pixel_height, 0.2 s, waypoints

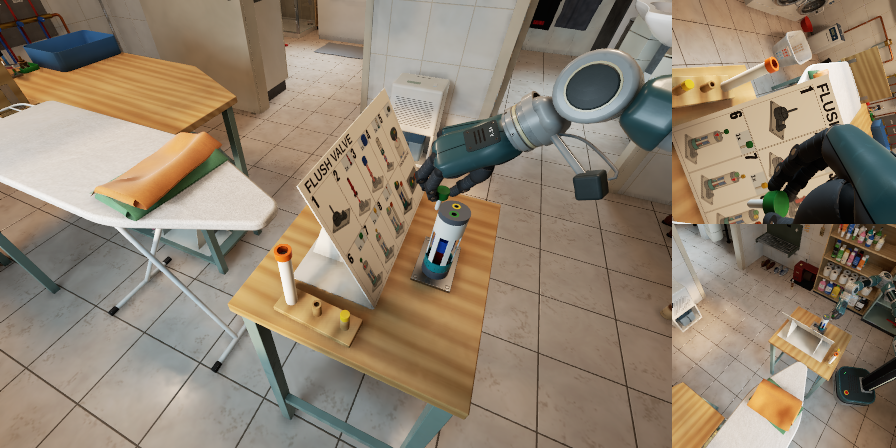R 170 323 400, 0 92 39, -100 0 -1, 15, tips 14 30 124, 23 60 125, 5 60 125, -10 43 56, -22 42 51. Base. Head -3 45. Camera 576, 0 70 71, 100 0 0

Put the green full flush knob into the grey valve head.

R463191237500513500486t501516495i499492498m500492496r500500500l500500500 B500500500 E501500
